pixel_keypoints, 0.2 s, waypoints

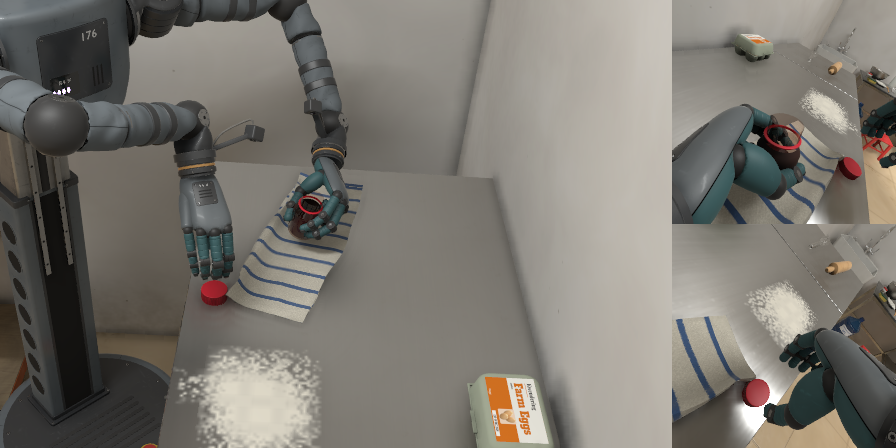R -193 52 1403, -8 78 62, 35 60 -72, 58, tips 15 11 124, 21 83 125, 4 84 125, -13 84 121, -27 86 109. L -64 -1 1526, -64 73 -22, -71 -46 54, 25, tips 24 -26 123, 22 -65 123, 3 -67 124, -11 -44 55, -22 -42 50. Camera 1010, 8 -78 -61

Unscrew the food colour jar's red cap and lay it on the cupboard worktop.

R381474513379539512382583513t500501500i500499501m500500500r500500500l500500500 L508423501458491498470502503t498455478i499519493m502523489r500500501l500500500
